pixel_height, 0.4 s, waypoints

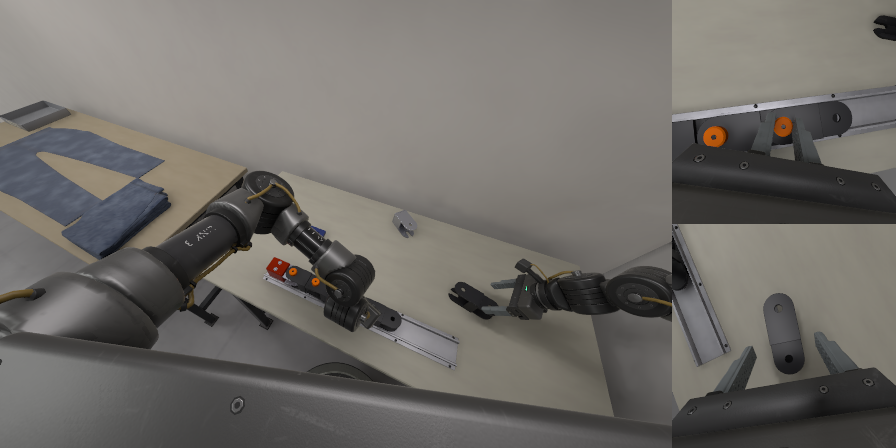R 457 649 234, -35 89 28, 62 0 79, 82. L 91 669 223, 34 88 34, 71 0 -71, 25. Base. Camera 745, 0 79 62, 100 0 0

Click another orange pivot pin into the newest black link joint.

R491296096500500500500 L366303075500500500514 B500500500
